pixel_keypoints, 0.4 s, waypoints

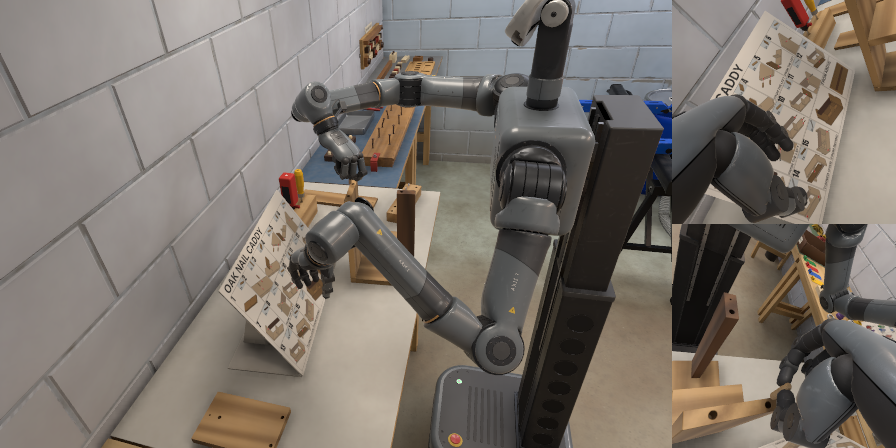R 35 -114 1157, 6 82 58, 64 41 -65, 0, tips 17 36 107, 25 54 108, 6 45 63, -14 43 56. L -38 133 973, 8 82 57, 56 43 -71, 41, tips 17 -18 123, 26 -75 125, 6 -75 125, -15 -75 121. Base. Camera 892, -8 -82 -57

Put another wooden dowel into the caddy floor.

R507382503508444501513448501t501504498i500496498m500500500r500500500 L476524500490601498474576503t500501500i500500500m500500500r500500500 B500500500
